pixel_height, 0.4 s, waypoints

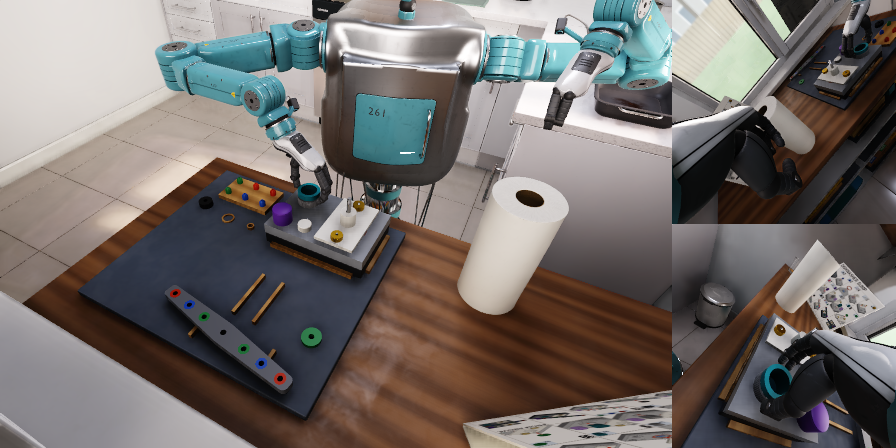R -47 547 695, 0 100 1, 78 1 -63, 59, tips 15 10 125, 24 84 125, 7 84 126. L 426 370 683, 0 100 0, 62 -1 79, 12, tips 17 -27 106, 18 -66 108, 7 -43 74. Base. Camera 650, 2 68 73, 100 -2 0

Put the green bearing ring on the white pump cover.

R308184143500500500498t500500500i500499500m500499500 L550125280500501500501t500500500i501500500m500500500 B500500500
